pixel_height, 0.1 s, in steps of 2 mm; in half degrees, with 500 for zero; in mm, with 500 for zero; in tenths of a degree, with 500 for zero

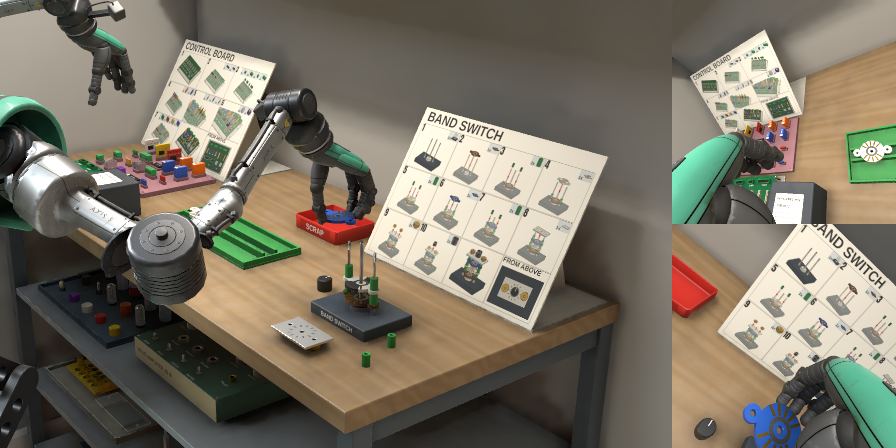R 7 528 1500, 0 100 0, 79 0 61, 45, tips 15 17 124, 21 77 125, 4 77 125, -12 72 122, -28 74 109. L -422 397 1798, 0 100 0, -39 0 -92, 96, tips 15 12 123, 21 -106 124, 4 -106 125, -13 -107 122, -28 -104 102. Base. Camera 1525, 0 34 94, 100 -1 0

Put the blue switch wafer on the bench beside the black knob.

R327223482501500500485t500511498i500494499m500496499r500500500l500500500 L110092564 B500500500
